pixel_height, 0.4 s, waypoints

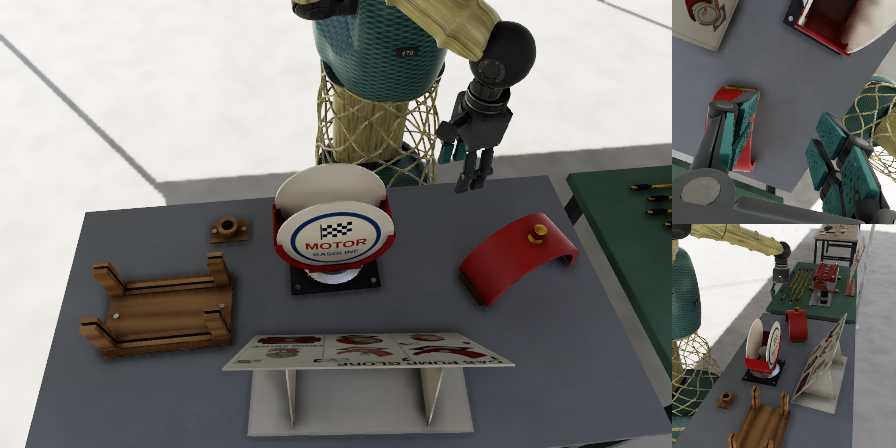R 229 606 548, -1 100 0, -28 0 96, 60. Camera 913, 1 82 57, 100 -1 0

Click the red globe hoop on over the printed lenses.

R541187283500489499500
